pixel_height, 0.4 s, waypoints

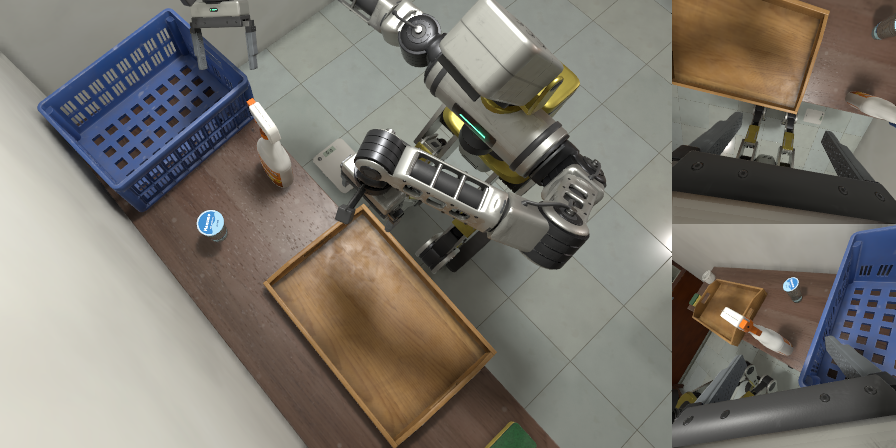R -223 887 637, 5 69 -72, -95 25 17, 110. L 71 861 312, 0 100 0, -66 0 75, 110. Camera 1160, 1 95 30, 100 -1 0

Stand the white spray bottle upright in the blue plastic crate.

R233080278492459509500 L368202299
